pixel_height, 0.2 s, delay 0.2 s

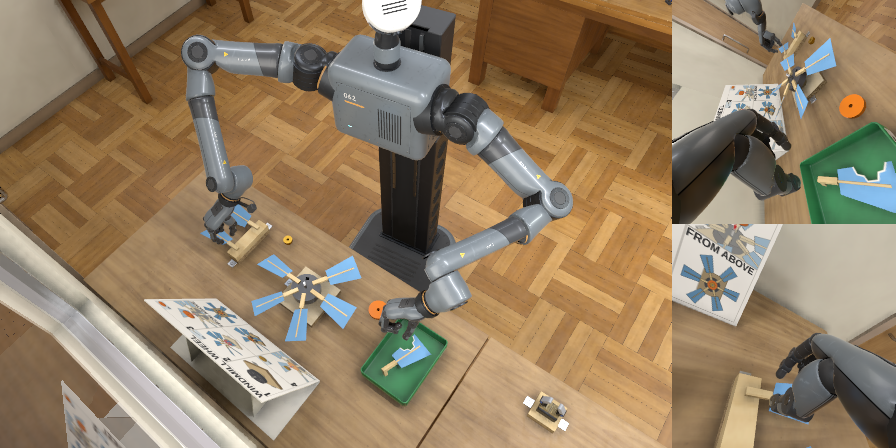R -480 1304 836, 0 100 -1, -87 0 -50, 12, tips 17 27 124, 25 66 125, 6 44 75, -13 40 67. L 27 1230 474, -17 92 -36, 93 3 -38, 22, tips 17 -21 125, 26 -74 127, 6 -43 83, -13 -40 67. Base. Camera 1397, -8 83 55, 99 10 0

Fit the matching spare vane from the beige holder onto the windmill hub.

R225235092t500500500i500500499m500500500r500500499 L395330166500500500574t500533497i503468497m500440541r500499500 B500500500
